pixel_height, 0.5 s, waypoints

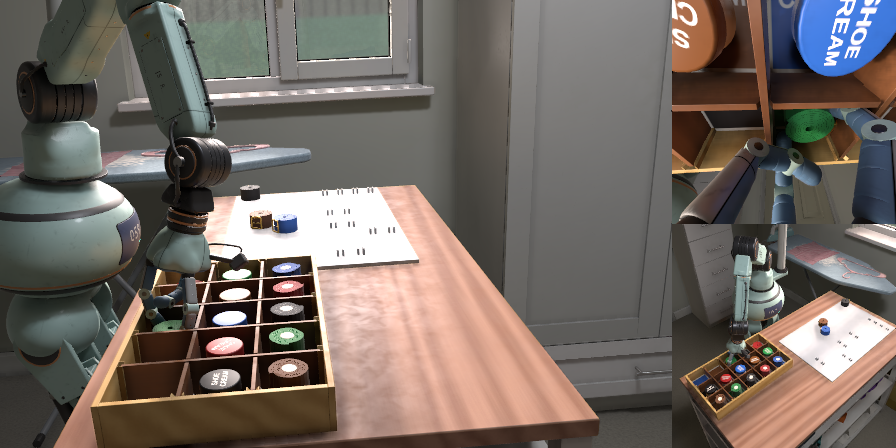R -280 433 913, -28 95 -10, -38 -21 -90, 49, tips 0 28 103, 53 31 147, -7 4 147. Base. Camera 475, -1 30 95, 100 4 0

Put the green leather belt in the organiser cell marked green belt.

R166323037500500500485t500500499i491495500m508502497
